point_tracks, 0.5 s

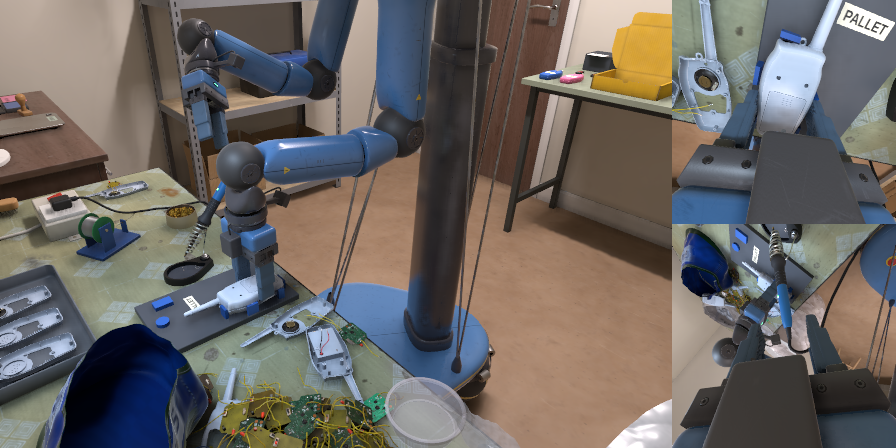R -244 -172 961, 21 96 -18, 28 12 95, 50. L -145 105 856, 1 87 49, -70 -35 63, 58. Base. Camera 552, 0 -87 -49
0: (202.9, 82.1, 0.983)
1: (202.9, 131.5, 0.927)
2: (221.4, 141.7, 0.994)
10: (246.6, 223.1, 0.797)
11: (240.6, 272.8, 0.881)
12: (266.8, 291.5, 0.832)
base: (0.000, 0.000, 0.000)

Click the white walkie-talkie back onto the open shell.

0: (203.0, 82.1, 0.983)
1: (202.8, 131.5, 0.927)
2: (221.3, 141.7, 0.994)
10: (246.6, 219.7, 0.794)
11: (238.3, 268.2, 0.882)
12: (269.6, 290.4, 0.824)
